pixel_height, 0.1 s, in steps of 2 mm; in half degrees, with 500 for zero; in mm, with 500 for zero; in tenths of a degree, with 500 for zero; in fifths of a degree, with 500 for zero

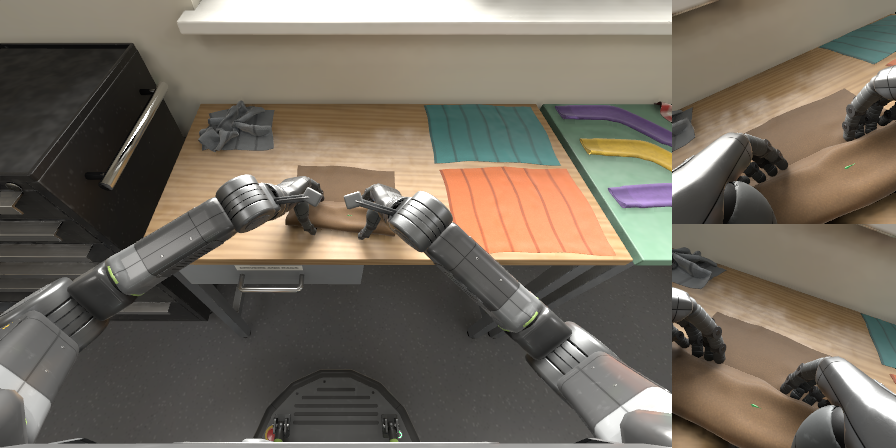R 62 539 380, -33 94 11, 13 -7 99, 69, tips 15 6 125, 21 90 126, 4 90 125, -12 89 121, -27 91 109. L -47 537 395, 35 94 3, -12 8 -99, 72, tips 15 -4 125, 21 -90 126, 4 -91 125, -12 -90 121, -28 -90 109. Base. Head 0 52. Camera 1339, 0 83 56, 100 0 0

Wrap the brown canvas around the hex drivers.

R363218400500500500499t500499500i500501500m500499500r500498500l500497500 L314213400499500500495t500494500i500502500m500502500r500503500l500502500 B500500500 E499500
